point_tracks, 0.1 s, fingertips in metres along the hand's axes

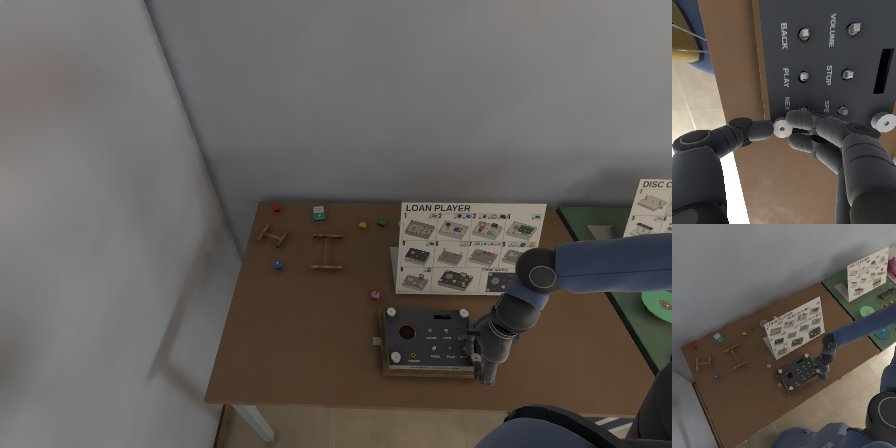R 364 350 847, 0 67 74, 13 -73 67, 16, tips 0 -24 159, 15 12 161, -15 17 162. Base. Camera 924, 0 -67 -74
0: (490.6, 338.0, 0.758)
1: (475.2, 363.8, 0.835)
2: (473.2, 350.1, 0.859)
3 thumb: (0.000, -0.024, 0.159)
4 index: (0.015, 0.012, 0.161)
5 middle: (-0.015, 0.017, 0.162)
base: (0.000, 0.000, 0.000)

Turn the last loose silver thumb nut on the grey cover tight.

0: (490.7, 338.4, 0.758)
1: (479.9, 366.2, 0.832)
2: (469.7, 348.8, 0.862)
3 thumb: (0.000, -0.029, 0.159)
4 index: (0.015, 0.024, 0.160)
5 middle: (-0.015, 0.023, 0.161)
